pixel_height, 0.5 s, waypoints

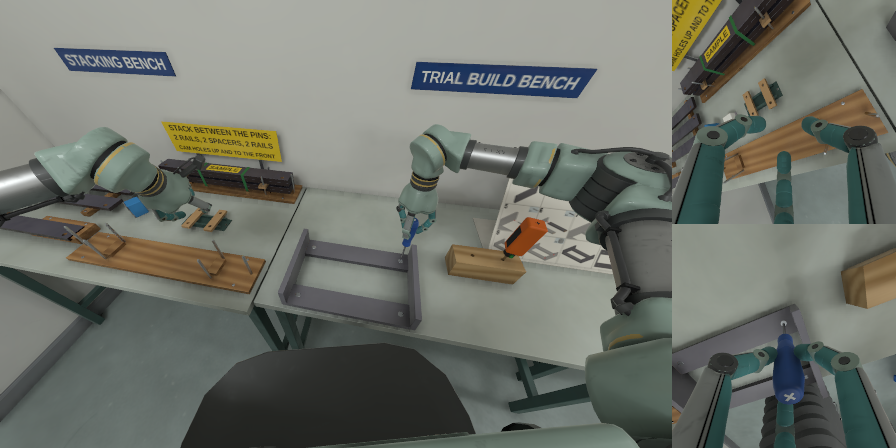R 208 458 431, 2 100 -3, 46 -4 -89, 24, tips 0 -17 145, 19 10 146, -18 12 145. L -367 373 434, -11 84 54, 96 23 -15, 48, tips 0 31 146, 28 -16 147, -28 -16 146. Base. Camera 621, 0 71 70, 100 0 0

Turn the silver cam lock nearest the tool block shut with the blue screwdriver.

R409230158499573500485t500514493i475491487m522489487 L191204248500500500499t500500500i500500500m500500500 B500500500
